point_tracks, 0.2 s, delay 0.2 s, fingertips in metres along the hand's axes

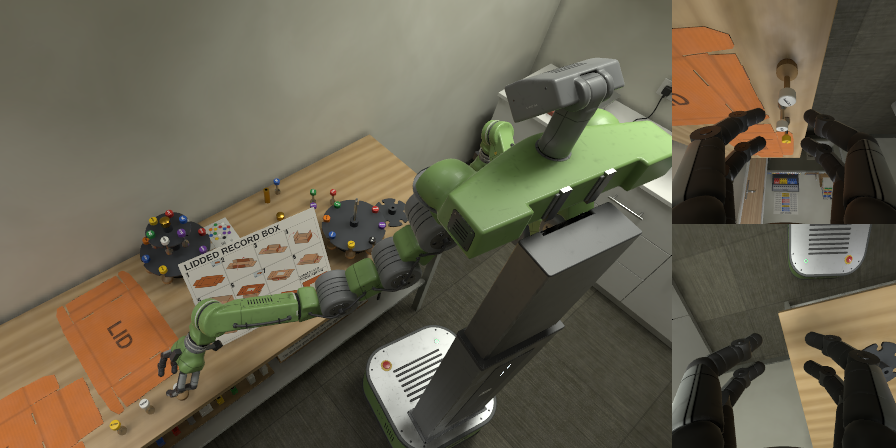R 490 -124 1612, -4 61 79, -90 33 -30, 46, tips 18 -31 146, 18 31 147, -18 31 147, -18 -31 147. L -427 409 1197, -52 74 42, 55 67 -50, 41, tips 18 29 147, 18 -28 146, -18 -29 147, -18 28 147. Base. Camera 1324, 4 -61 -79
0: (484.0, 163.3, 1.518)
1: (481.4, 184.9, 1.622)
2: (466.3, 190.6, 1.602)
3 thumb: (0.018, -0.031, 0.146)
4 index: (0.018, 0.031, 0.147)
5 middle: (-0.018, 0.031, 0.147)
6 ring: (-0.018, -0.031, 0.147)
10: (189.6, 350.9, 1.146)
11: (176.1, 389.3, 1.182)
12: (167.5, 369.6, 1.212)
13 thumb: (0.018, 0.029, 0.147)
14 index: (0.018, -0.028, 0.146)
15 middle: (-0.018, -0.029, 0.147)
16 ring: (-0.018, 0.028, 0.147)
base: (0.000, 0.000, 0.000)

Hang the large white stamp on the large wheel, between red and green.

0: (483.8, 163.4, 1.517)
1: (481.3, 184.9, 1.622)
2: (466.2, 190.6, 1.602)
10: (188.5, 358.7, 1.163)
11: (174.8, 394.6, 1.202)
12: (167.5, 378.1, 1.227)
13 thumb: (0.018, 0.025, 0.147)
14 index: (0.018, -0.025, 0.147)
15 middle: (-0.018, -0.025, 0.146)
16 ring: (-0.018, 0.025, 0.146)
